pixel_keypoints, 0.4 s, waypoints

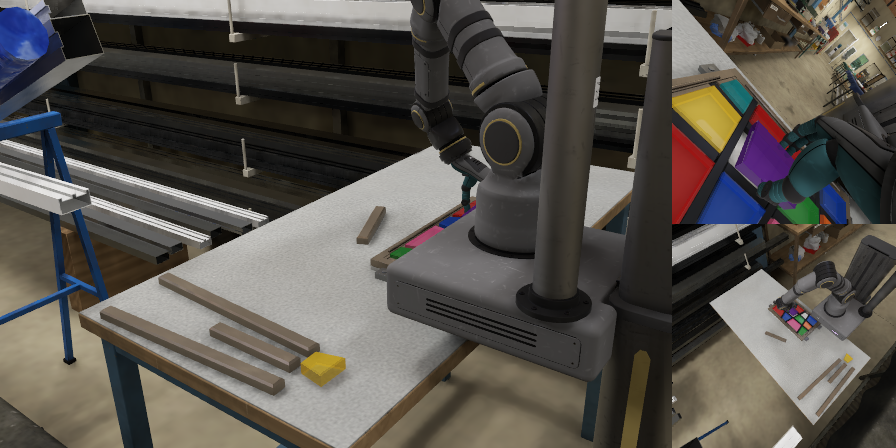R 284 -24 1327, 4 92 39, 80 20 -56, 45, tips 13 9 105, 18 67 105, 4 66 106. Base. Camera 575, -4 -92 -39

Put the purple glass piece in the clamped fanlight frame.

R652396501639480499661489504t501514498i500492499m500494499 B500500500
